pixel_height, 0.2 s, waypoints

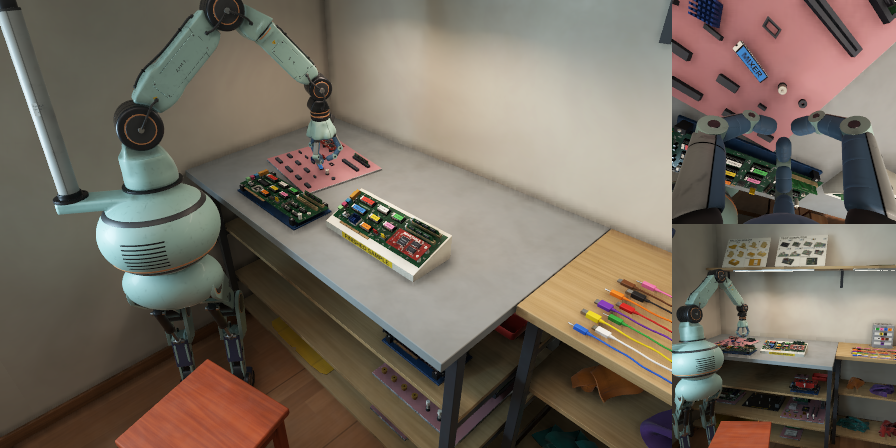R -86 732 1477, -1 100 -1, 63 0 -77, 18, tips 0 -17 133, 14 9 132, -15 8 132. Base. Camera 805, -3 55 83, 100 6 0

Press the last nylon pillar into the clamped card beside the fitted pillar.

R324159071500490500499t500500500i499500500m500500500 B500500500
